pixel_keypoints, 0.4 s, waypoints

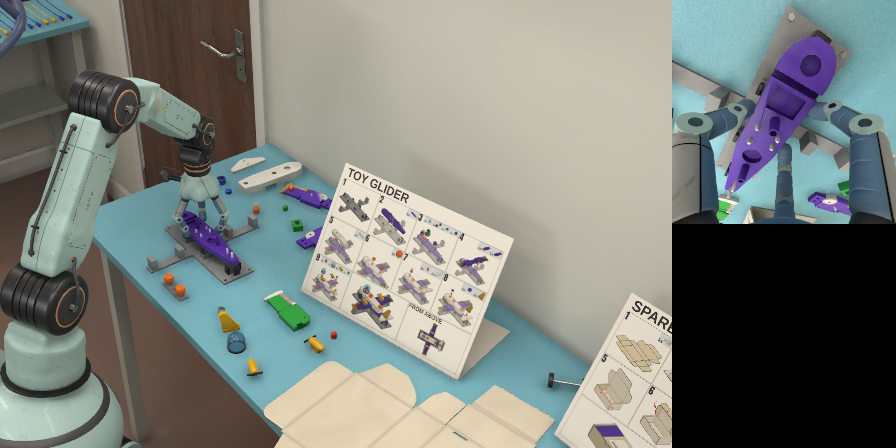R -312 3 2175, -1 83 56, 79 -34 51, 61, tips 0 -42 147, 31 19 146, -31 19 146. Base. Camera 1300, 0 -82 -57

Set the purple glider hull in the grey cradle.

R363441503355513504380499501t500509498i499494499m501494499
